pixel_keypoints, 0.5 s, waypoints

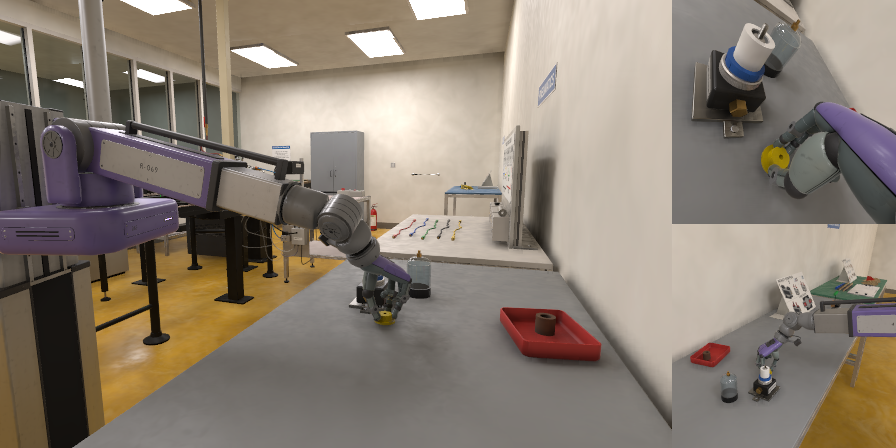R 98 178 787, 1 99 14, 88 -7 48, 20, tips 15 29 122, 24 64 123, 6 65 123, -8 29 70, -17 31 62. Base. Camera 312, -1 -99 -14

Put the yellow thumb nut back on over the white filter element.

R548509496543600497551595496t503522492i498488497m499489496r500500494l501500497
